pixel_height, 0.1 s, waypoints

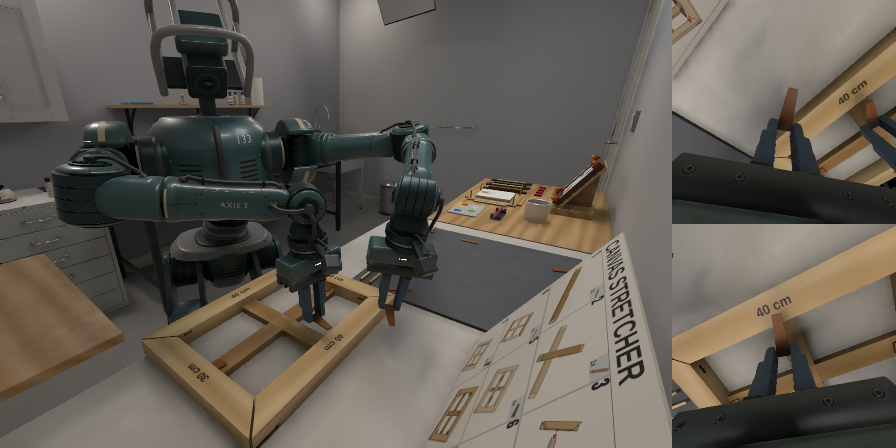R -41 356 486, 5 100 -2, -75 2 -67, 18. L 100 338 492, -12 99 8, -99 -12 5, 18. Base. Camera 422, 0 35 94, 100 0 0

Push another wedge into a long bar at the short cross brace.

R313310066499501500483 L389300084500500501482 B506493480
